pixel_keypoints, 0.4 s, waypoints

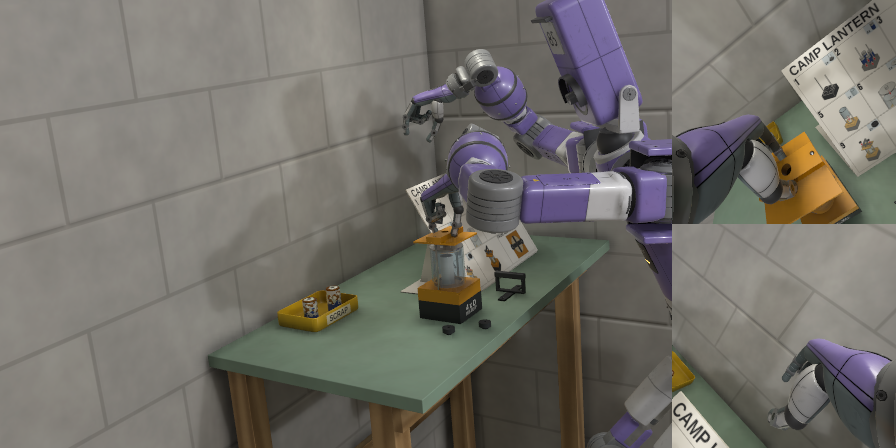R 208 -228 1989, -22 91 34, -91 -32 26, 28, tips 16 17 124, 15 77 126, 6 44 74, -10 40 66. L 241 14 1760, 11 97 22, 80 5 -60, 18, tips 15 -23 124, 15 -68 125, 7 -45 63, -10 -43 56. Base. Camera 643, -11 -97 -23

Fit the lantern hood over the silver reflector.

R593295500589367501573360500t500500500i500500500m500500500r500500500 L602430500611510502602510497t502480494i503519494m500500500r500500501 B500500500
